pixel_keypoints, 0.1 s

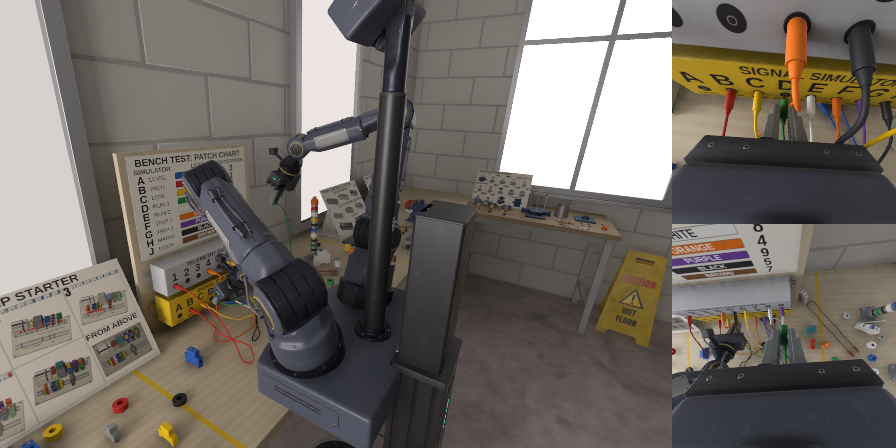R -217 -82 1142, -47 72 51, 51 -25 82, 11. L -395 252 1101, -62 55 56, 51 -26 82, 11. Base. Camera 679, 4 -95 -32

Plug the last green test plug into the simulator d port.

R450422500435465504439462496 L397587502384608498379613506 B500500500
